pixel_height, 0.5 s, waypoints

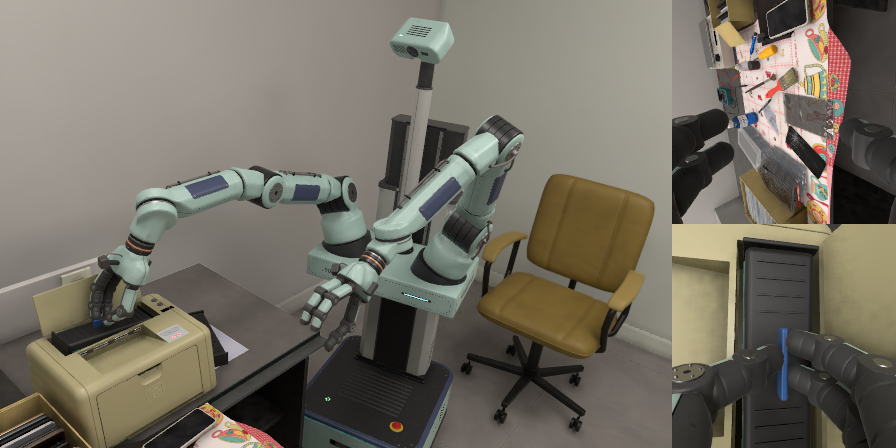R -468 753 1081, -40 90 -20, -72 -17 67, 0, tips 0 -11 176, 15 11 178, -15 11 178. L 30 704 1008, -53 59 -60, 39 80 45, 90, tips 0 57 177, 15 -55 178, -15 -55 178. Camera 947, 3 41 91, 100 -8 0

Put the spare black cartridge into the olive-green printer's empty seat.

R106326163501499499500t500523487i500481491m500481491 L322330244500500500499t500500500i500500500m500500500
